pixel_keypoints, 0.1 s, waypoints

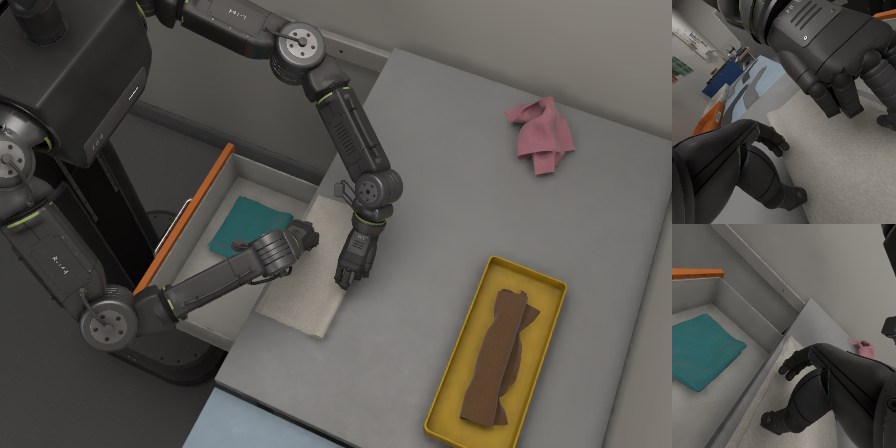R -82 51 1439, 1 47 88, 41 -80 43, 50, tips 13 8 105, 20 71 106, 5 71 105, -8 34 55, -18 33 50. L 28 90 1417, 0 47 88, 41 -81 42, 49, tips 13 -9 105, 20 -71 106, 6 -70 105, -8 -33 56, -18 -33 50. Base. Camera 2172, -1 -47 -88

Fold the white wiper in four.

R455499509452559510466521508t500500500i500500500m500500500r500500499l501500500 L514531509519550508507589510t500500500i500500500m500500500r500500500l501500499 B500500500
